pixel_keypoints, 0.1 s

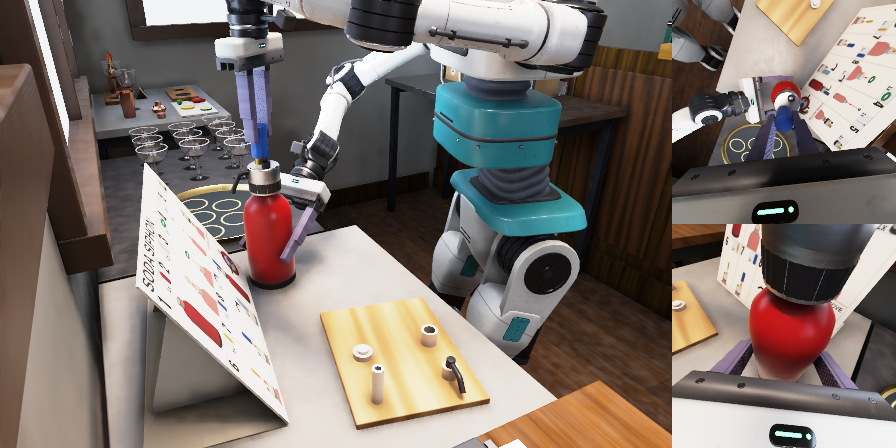R -140 51 979, -42 84 -35, -85 -23 48, 93. L -142 -167 898, 2 89 45, -48 40 -78, 30. Base. Camera 1295, -2 -89 -45

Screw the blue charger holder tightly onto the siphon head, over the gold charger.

R456462500450545502410526497 L416261500414367503430359496 B500500500
